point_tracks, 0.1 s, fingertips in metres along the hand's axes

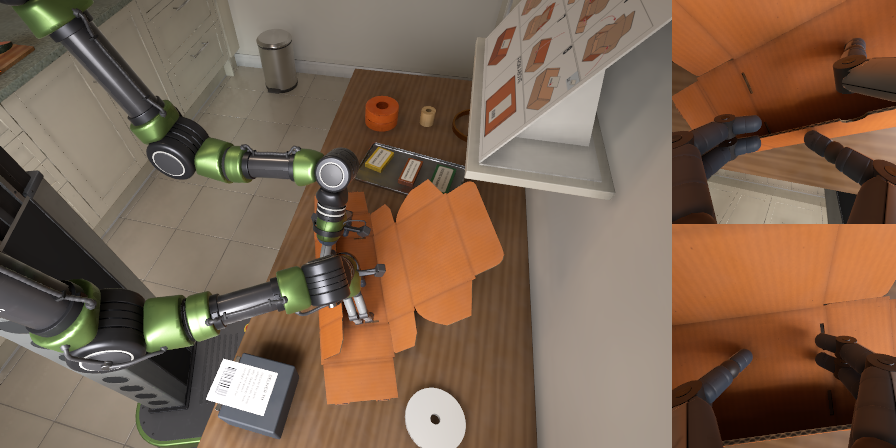R 63 173 861, 37 58 72, 4 77 -64, 67, tips 0 -43 142, 12 41 143, -12 41 143. L 2 49 908, 11 42 90, -36 86 -36, 41, tips 0 28 128, 12 -30 130, -12 -30 130. Base. Camera 812, -4 -60 -80
0: (344.0, 273.1, 0.774)
1: (361.1, 281.8, 0.889)
2: (364.4, 316.1, 0.833)
3 thumb: (0.000, -0.043, 0.142)
4 index: (0.012, 0.041, 0.143)
5 middle: (-0.012, 0.041, 0.143)
10: (329.9, 222.3, 0.800)
11: (331.5, 254.6, 0.897)
12: (340.4, 232.3, 0.919)
13 thumb: (0.000, 0.028, 0.128)
14 index: (0.012, -0.030, 0.130)
15 middle: (-0.012, -0.030, 0.130)
base: (0.000, 0.000, 0.000)

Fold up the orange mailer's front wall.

0: (343.0, 275.8, 0.781)
1: (359.6, 283.5, 0.898)
2: (363.2, 319.6, 0.838)
3 thumb: (0.000, -0.045, 0.142)
5 middle: (-0.012, 0.048, 0.144)
10: (331.6, 219.9, 0.800)
11: (333.0, 253.2, 0.896)
12: (341.4, 230.6, 0.919)
13 thumb: (0.000, 0.028, 0.129)
